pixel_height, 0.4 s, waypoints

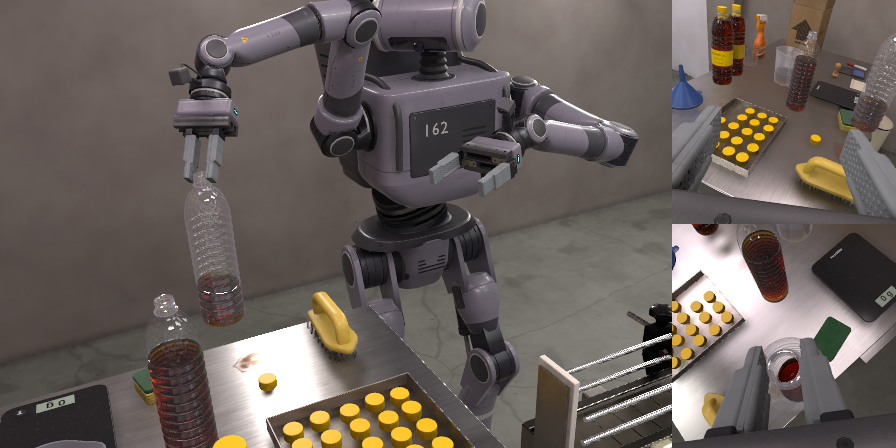R -243 328 1005, -11 79 -61, -98 -1 18, 27. L 187 391 1066, -72 17 -67, -68 1 73, 94. Camera 692, -3 39 92, 100 7 0

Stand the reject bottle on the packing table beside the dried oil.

R199209300500501500497 L459179301501500500500
